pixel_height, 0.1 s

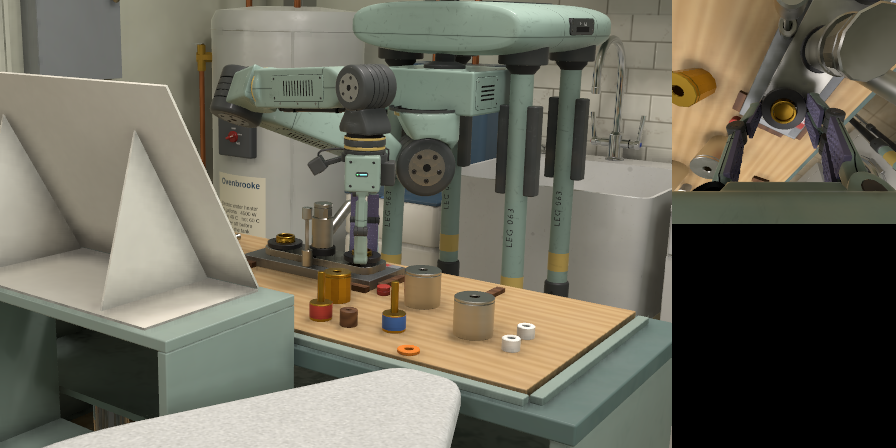R 46 350 1397, 0 100 0, 11 0 99, 56. Camera 412, 0 22 98, 100 -2 0

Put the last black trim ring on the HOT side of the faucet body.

R361248059500500500493
